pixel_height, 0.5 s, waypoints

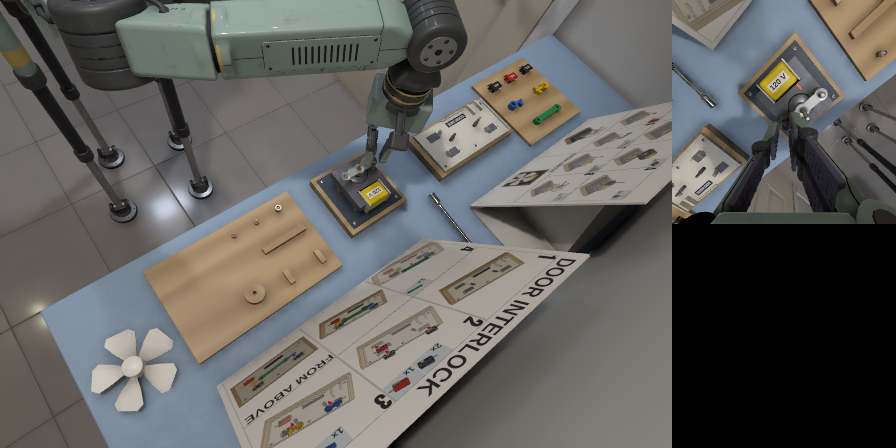R 160 548 395, 0 100 0, -99 0 11, 12. Camera 642, 14 90 42, 99 -16 0

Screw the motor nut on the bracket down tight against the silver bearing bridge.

R376151093500375500500
